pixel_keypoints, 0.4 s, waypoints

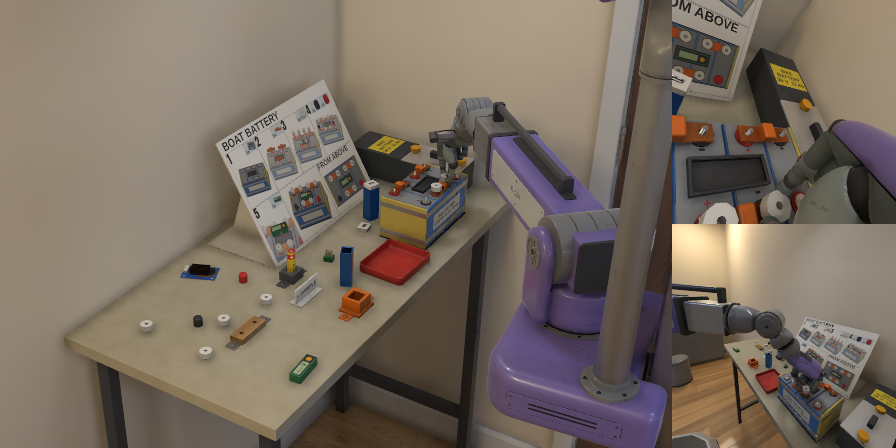R 251 -112 2400, 0 86 51, -24 -49 84, 2, tips 15 31 121, 16 65 123, 7 33 70, -8 28 64, -17 31 56. Base. Camera 1245, 0 -86 -50

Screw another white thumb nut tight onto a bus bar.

R612350499613425499603418499t500499500i500501500m500499501l500500501 B500500500
